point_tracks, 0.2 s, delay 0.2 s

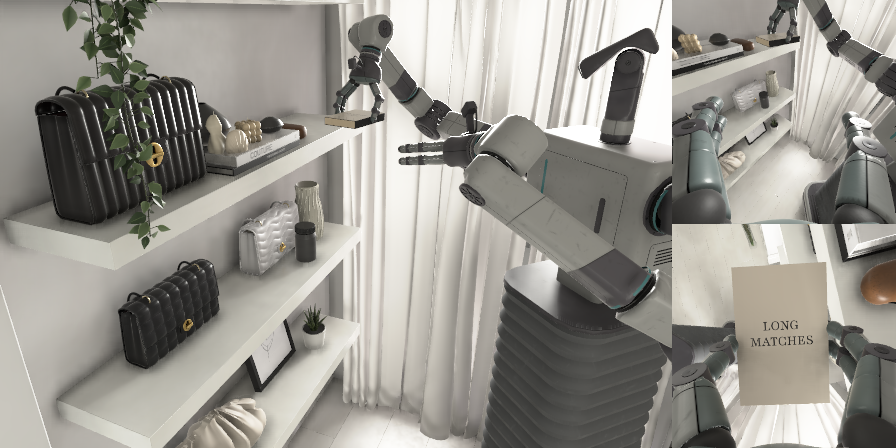R 55 -303 1371, -24 97 4, -82 -22 53, 94, tips 0 -58 146, 12 53 147, -12 53 147. L 203 -136 966, -26 -9 96, 96 -7 26, 126, tips 0 75 145, 12 -74 147, -12 -74 147. Camera 1731, -1 -92 -39
0: (365.6, 70.5, 1.366)
1: (372.7, 115.4, 1.340)
2: (338.2, 111.1, 1.401)
3: (0.000, -0.058, 0.146)
4: (0.012, 0.053, 0.147)
5: (-0.012, 0.053, 0.147)
10: (471.8, 149.8, 0.851)
11: (472.6, 151.9, 0.985)
12: (404.4, 154.0, 0.947)
13: (0.000, 0.075, 0.145)
14: (0.012, -0.074, 0.147)
15: (-0.012, -0.074, 0.147)

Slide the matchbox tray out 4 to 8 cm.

0: (377.5, 90.8, 1.325)
1: (389.9, 136.5, 1.308)
2: (354.0, 134.0, 1.337)
3: (0.000, -0.043, 0.147)
4: (0.012, 0.041, 0.147)
5: (-0.012, 0.041, 0.147)
10: (430.4, 198.9, 0.908)
11: (434.6, 183.8, 1.039)
12: (369.4, 189.9, 0.999)
